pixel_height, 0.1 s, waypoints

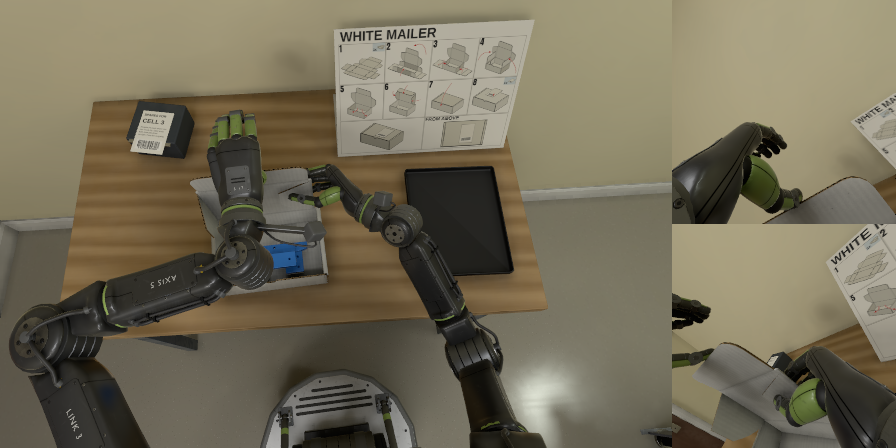R -82 756 358, -98 16 -12, -12 -1 99, 3, tips 14 35 123, 20 53 124, 7 53 124, -12 55 120, -27 54 109. L -139 609 374, -10 65 76, 9 76 -64, 61, tips 15 -10 124, 21 -87 125, 4 -86 125, -12 -87 122, -28 -89 109. Base. Camera 938, 0 93 36, 100 0 0

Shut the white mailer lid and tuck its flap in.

R293191174500501497497t496521491i500490494m498488493r500500500l500499499 L255172306493500499505t500506500i500501499m500500500r500500500l500500500 B500500500
